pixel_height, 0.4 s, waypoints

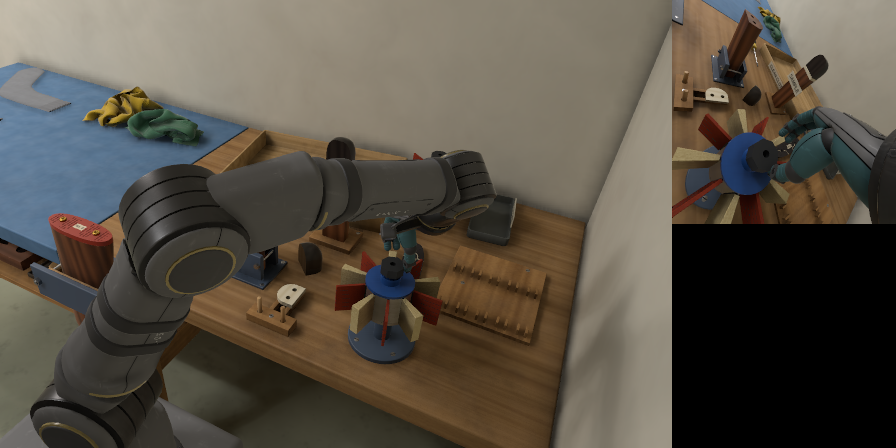R 120 482 600, 0 100 0, -23 0 97, 41, tips 7 16 104, 18 70 105, 4 70 105. Base. Camera 636, 3 58 81, 100 -6 0

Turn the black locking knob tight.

R371259153500500500512t507488501i500500500m500500500 B500500500
